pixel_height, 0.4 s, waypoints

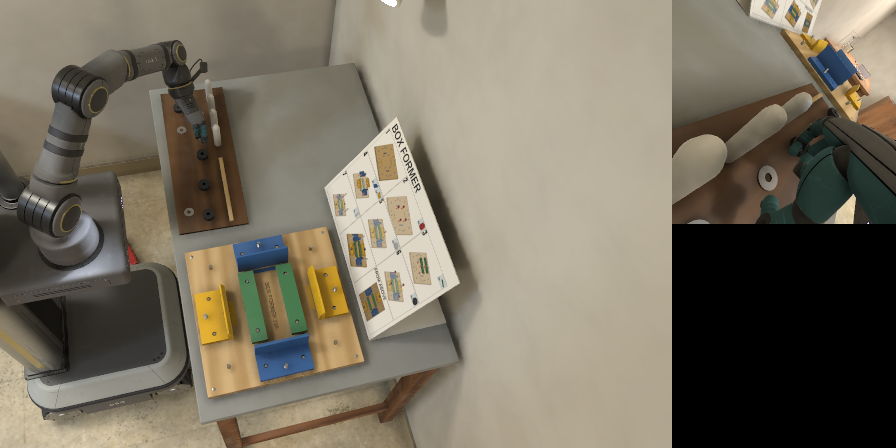R -237 1349 987, 0 100 0, 45 0 -89, 31, tips 13 9 91, 13 70 92, 5 37 63. Base. Camera 1375, 8 88 47, 100 -9 0

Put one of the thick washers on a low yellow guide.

R199135010500500500493t501505500i501495500m500500500 B500500500
